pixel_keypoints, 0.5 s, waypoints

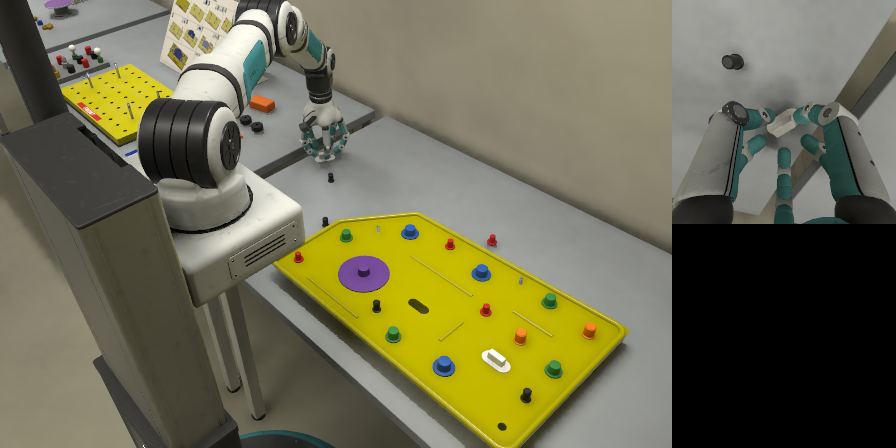R -31 -206 1642, 5 77 63, -18 -62 77, 45, tips 0 -31 147, 30 -9 146, 18 24 146, -18 25 147, -30 -10 146. Base. Camera 885, -6 -77 -64

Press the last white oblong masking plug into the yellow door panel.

R485335507490401509487385505t500502500i500500500m500500500r500499500l500500500 B500500500
